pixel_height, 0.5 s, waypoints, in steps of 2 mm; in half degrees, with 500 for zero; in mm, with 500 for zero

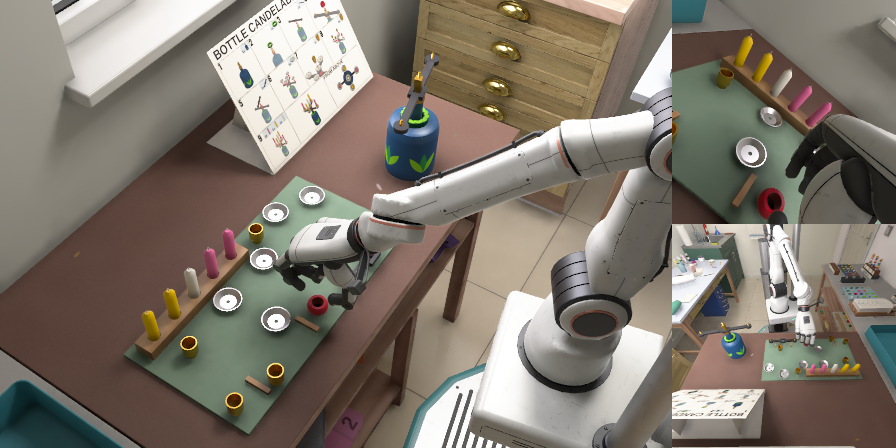R -25 1107 803, 0 100 -1, -89 1 46, 28, tips 24 32 155, 23 101 156, 9 62 105, -14 57 94, -31 56 84. Camera 1934, 1 75 66, 100 -1 0

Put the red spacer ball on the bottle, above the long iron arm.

R317307394500500500499t500500500i500500500m500500500r500500500l500500500
